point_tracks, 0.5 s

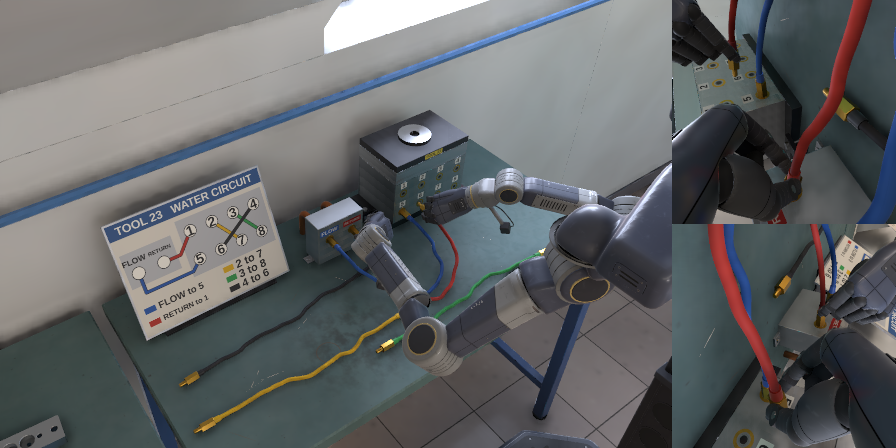R 247 -32 1741, -41 -4 91, -81 47 -34, 3, tips 15 35 124, 15 61 125, 7 46 62, -10 43 55, -22 42 51. L 66 30 1680, -52 1 85, -81 29 -50, 0, tips 15 -37 124, 16 -56 125, 7 -45 63, -10 -42 56, -22 -42 51. Base. Camera 1220, 0 -75 -67
0: (454.6, 212.1, 1.632)
1: (432.0, 208.9, 1.745)
2: (425.2, 213.0, 1.737)
3: (0.015, 0.035, 0.124)
4: (0.015, 0.061, 0.125)
5: (0.007, 0.046, 0.062)
6: (-0.010, 0.043, 0.055)
7: (-0.022, 0.042, 0.051)
10: (388.7, 234.9, 1.577)
11: (357.6, 235.8, 1.675)
12: (363.8, 233.5, 1.685)
13: (0.015, -0.037, 0.124)
14: (0.016, -0.056, 0.125)
15: (0.007, -0.045, 0.063)
16: (-0.010, -0.042, 0.056)
17: (-0.022, -0.042, 0.051)
base: (0.000, 0.000, 0.000)

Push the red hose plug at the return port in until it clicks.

0: (454.6, 212.0, 1.631)
1: (431.5, 209.2, 1.744)
2: (425.7, 212.7, 1.737)
3: (0.017, 0.050, 0.119)
4: (0.018, 0.046, 0.120)
6: (-0.010, 0.044, 0.056)
10: (390.4, 236.4, 1.573)
11: (358.3, 237.8, 1.669)
12: (366.3, 234.8, 1.682)
13: (0.016, -0.032, 0.124)
14: (0.016, -0.061, 0.125)
16: (-0.011, -0.043, 0.056)
17: (-0.021, -0.041, 0.051)
